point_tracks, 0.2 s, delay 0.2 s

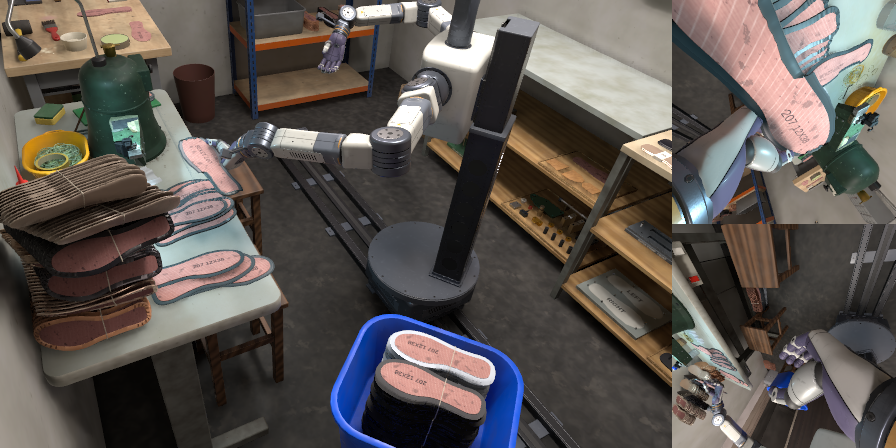R -49 -609 1910, -29 60 -75, -20 73 66, 47, tips 15 16 124, 21 78 126, 4 77 125, -12 78 122, -28 80 109. L -351 -217 1423, -74 -50 45, 17 -79 -59, 0, tips 14 -37 124, 21 -50 125, 5 -50 124, -12 -46 120, -28 -49 109. Base. Camera 1706, 6 -76 -65
0: (331.4, 48.0, 2.000)
1: (323.5, 50.5, 1.888)
2: (320.2, 67.3, 1.932)
3: (0.015, 0.016, 0.124)
4: (0.021, 0.078, 0.126)
5: (0.004, 0.077, 0.125)
6: (-0.012, 0.078, 0.122)
7: (-0.028, 0.080, 0.109)
10: (236.9, 164.1, 1.369)
11: (208.4, 141.6, 1.417)
12: (208.2, 147.9, 1.429)
13: (0.014, -0.037, 0.124)
14: (0.021, -0.050, 0.125)
15: (0.005, -0.050, 0.124)
16: (-0.012, -0.046, 0.120)
17: (-0.028, -0.049, 0.109)
base: (0.000, 0.000, 0.000)

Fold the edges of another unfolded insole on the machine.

0: (331.5, 48.1, 1.999)
1: (325.3, 50.9, 1.886)
2: (321.9, 67.8, 1.930)
4: (0.021, 0.077, 0.125)
5: (0.004, 0.078, 0.125)
6: (-0.012, 0.079, 0.122)
10: (258.0, 147.0, 1.421)
11: (239.3, 122.7, 1.485)
12: (238.8, 128.8, 1.497)
13: (0.020, -0.051, 0.119)
14: (0.020, -0.039, 0.121)
15: (0.005, -0.048, 0.122)
